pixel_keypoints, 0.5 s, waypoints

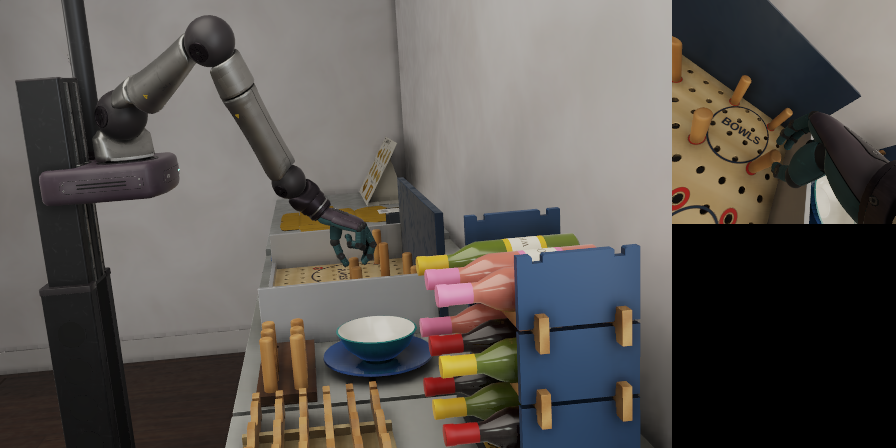R 43 81 1635, 18 96 19, 98 -19 2, 27, tips 14 26 124, 24 68 126, 6 68 125, -10 42 60, -22 40 55. Base. Camera 556, -8 -98 -19

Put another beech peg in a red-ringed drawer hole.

R508473499509551499526546499t501505500i500494500m500495500r500498506l500499504 B500500500
